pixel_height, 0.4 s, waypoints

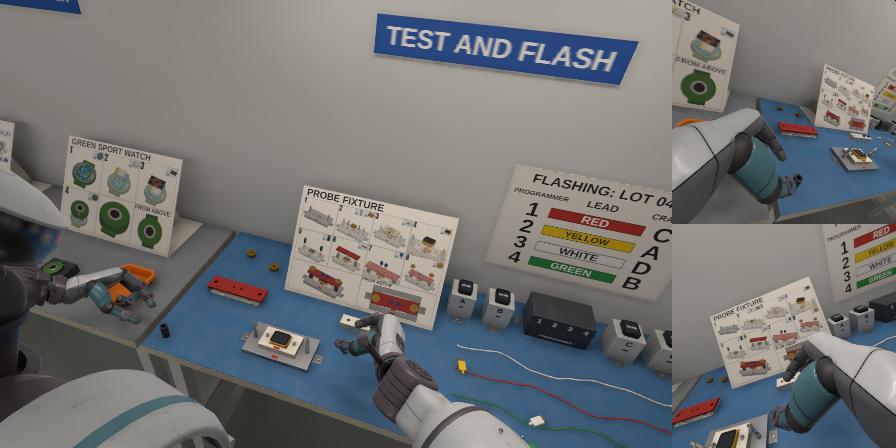R 68 727 587, -61 62 50, 64 -1 77, 29, tips 22 24 153, 22 92 155, 8 54 92. L -438 782 686, 75 61 -25, -32 0 -95, 16, tips 21 -32 154, 23 -84 155, 9 -54 93. Camera 858, 3 59 81, 100 -4 0

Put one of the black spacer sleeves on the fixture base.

R351333131500500500501t500501500i500500500m500500501 L161325033499500500501t500500500i500500500m500501499
